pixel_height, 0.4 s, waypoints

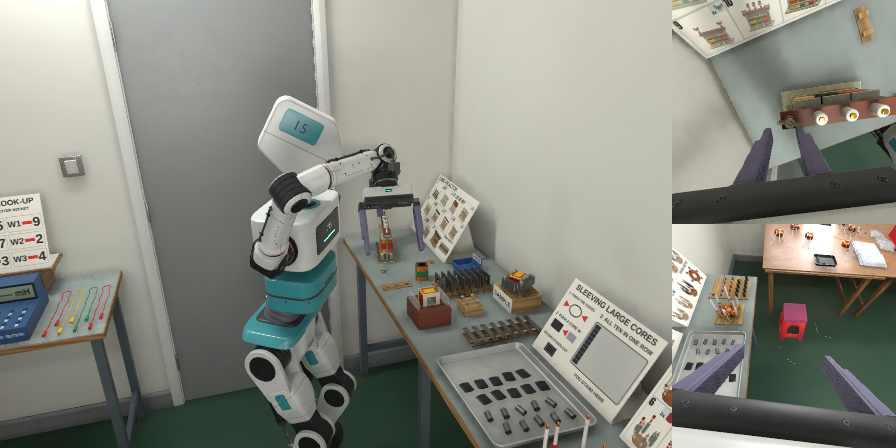R 124 593 1251, 6 77 -64, -100 0 -10, 128. L 160 899 2289, 0 100 0, -1 0 -100, 38. Base. Camera 1060, -2 38 92, 100 5 0

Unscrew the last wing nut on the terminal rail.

R394247466 L387211161499500500501 B500500500
